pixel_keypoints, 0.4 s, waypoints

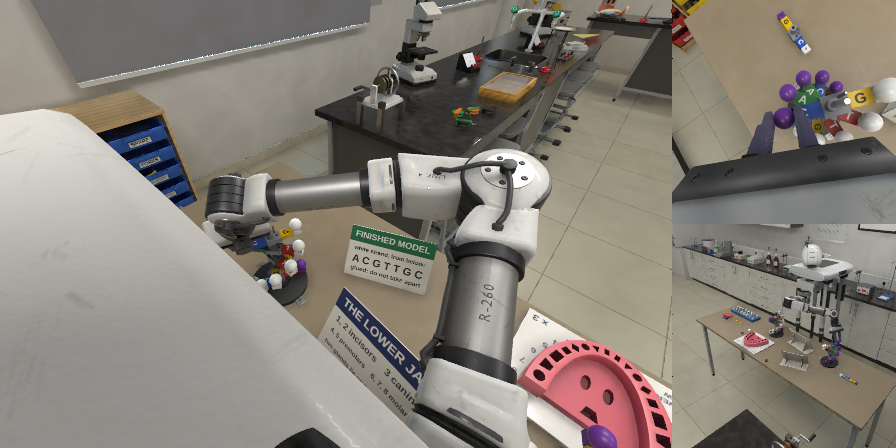R -207 42 645, -22 33 92, 90 -29 32, 27. Base. Head 44 43. Camera 661, 0 -73 -68

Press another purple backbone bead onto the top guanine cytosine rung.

R400503505391536501420522508 B500500500 E498500
